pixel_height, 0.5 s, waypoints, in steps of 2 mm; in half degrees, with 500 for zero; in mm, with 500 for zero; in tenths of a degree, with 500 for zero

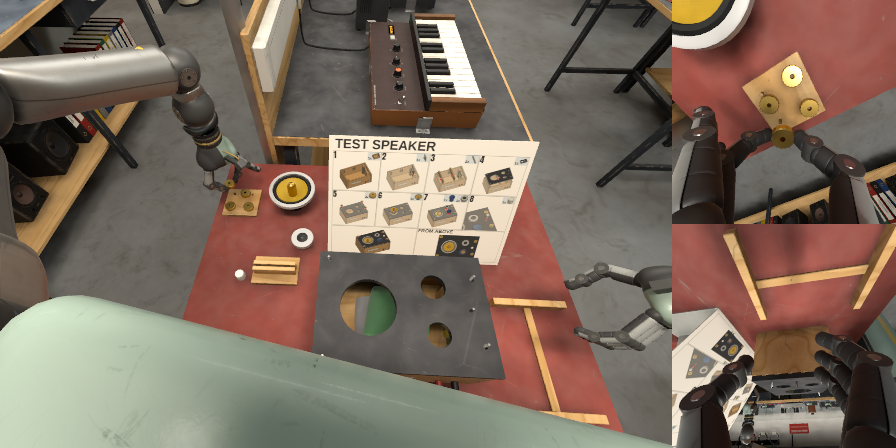R 430 511 146, -57 82 7, -12 0 -99, 70, tips 0 -45 145, 23 44 147, 0 43 147, -23 43 147. L -287 605 508, -1 100 0, -60 -1 -80, 20, tips 0 19 144, 23 -85 143, 0 -19 146, -23 -77 145. Base. Camera 1474, 0 85 53, 100 0 0

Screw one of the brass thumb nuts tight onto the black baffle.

R583307482500500500501t500500500i500500500m500500500r500501500 L233178487500505500486t500480491i500495497m500530486r500500500 B500500500
